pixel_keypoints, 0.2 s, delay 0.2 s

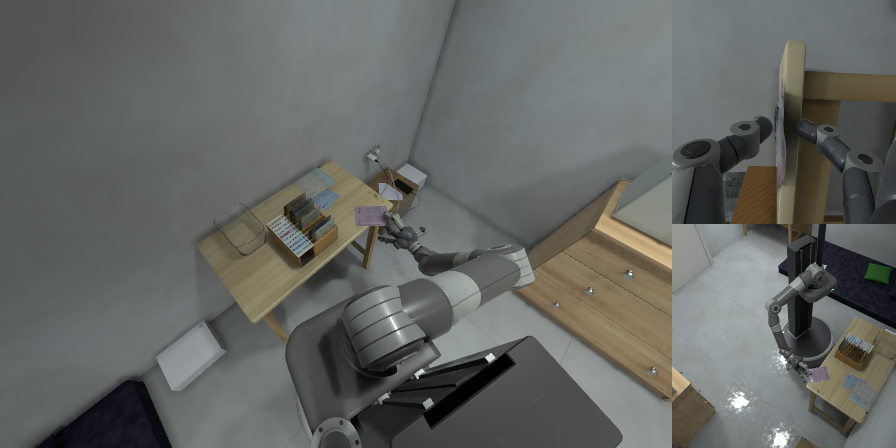R 235 -23 1154, -54 -66 51, 2 60 80, 24, tips 0 -25 175, 30 121 161, 0 22 178, -30 124 157. Base. Head -28 55. Camera 931, 0 -57 -82

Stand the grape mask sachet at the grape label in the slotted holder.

R567518500550488505549494495t500506500i500504496m500494500r500500500 B500500500 E500500
